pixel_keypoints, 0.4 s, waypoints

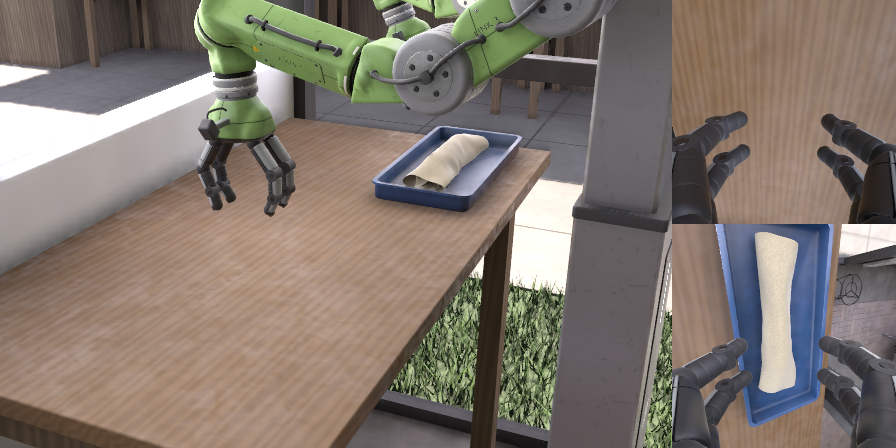R 184 -257 1735, 38 91 19, 83 -24 -51, 67, tips 18 -42 146, 18 41 146, -18 42 147, -18 -42 147. L -123 -35 1249, 8 93 35, -90 -9 44, 70, tips 18 43 147, 18 -43 147, -18 -43 147, -18 43 147. Base. Camera 1406, 0 -92 -39

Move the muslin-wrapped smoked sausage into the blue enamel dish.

R568212500571311500611287498i500500500m500500500r500500500 L403339500386458500442465499t500501500i500499500m500500500r500501500 B500500500
